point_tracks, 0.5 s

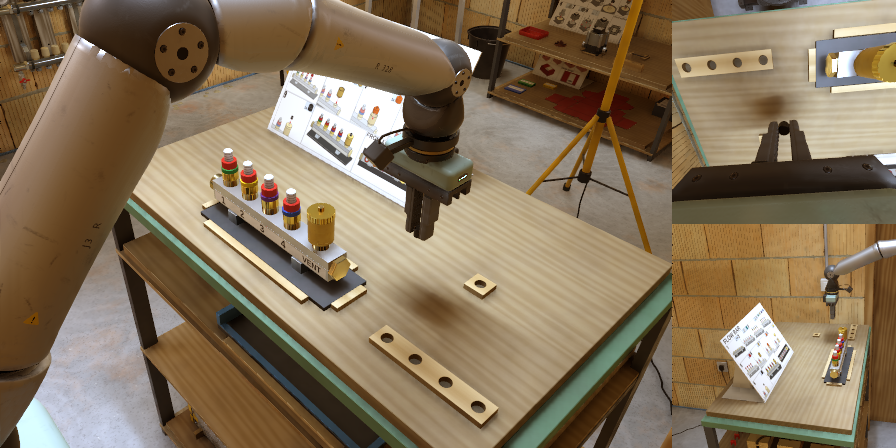R 116 3 844, -1 80 60, -68 -45 58, 14. Base. Camera 668, 2 -80 -59
0: (427.7, 149.5, 0.772)
1: (428.2, 230.9, 0.834)
2: (409.5, 219.9, 0.854)
base: (0.000, 0.000, 0.000)

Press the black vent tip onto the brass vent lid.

0: (334.9, 110.7, 0.786)
1: (338.3, 191.7, 0.852)
2: (328.5, 185.8, 0.864)
